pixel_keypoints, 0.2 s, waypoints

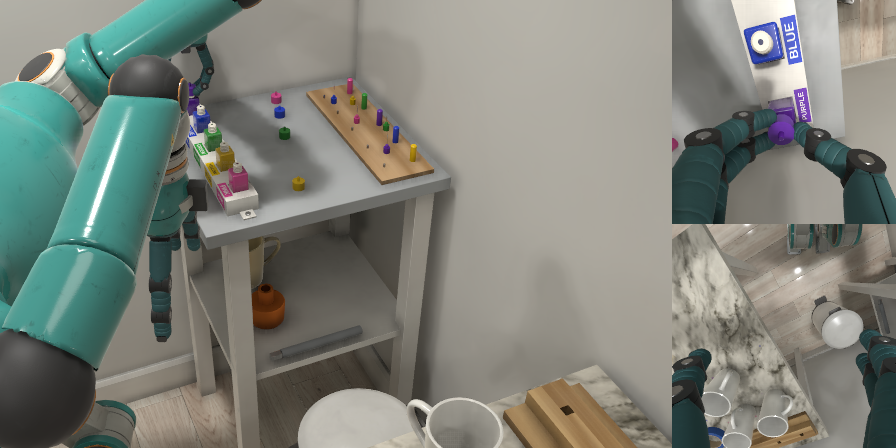R -182 63 915, -2 80 60, 0 -60 80, 126, tips 0 -75 146, 12 74 147, -12 74 147. L -289 -270 1604, -1 80 60, -99 9 -14, 13, tips 0 15 145, 12 -15 147, -12 -14 146. Base. Camera 847, 2 -80 -60

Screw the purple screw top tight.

R326451500 L348207500349292503358295498t500486494i500511496m500510496 B500500500
